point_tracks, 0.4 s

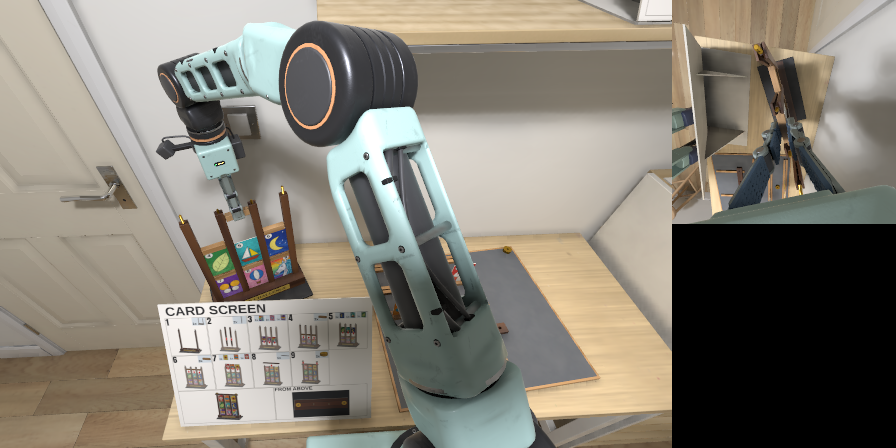R -220 -33 715, 4 68 73, -43 -65 63, 12. Base. Camera 830, 0 -69 -72
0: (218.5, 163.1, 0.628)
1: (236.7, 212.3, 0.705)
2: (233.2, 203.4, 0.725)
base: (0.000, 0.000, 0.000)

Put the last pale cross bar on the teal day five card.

0: (226.6, 188.5, 0.673)
1: (241.8, 230.4, 0.754)
2: (239.6, 224.8, 0.767)
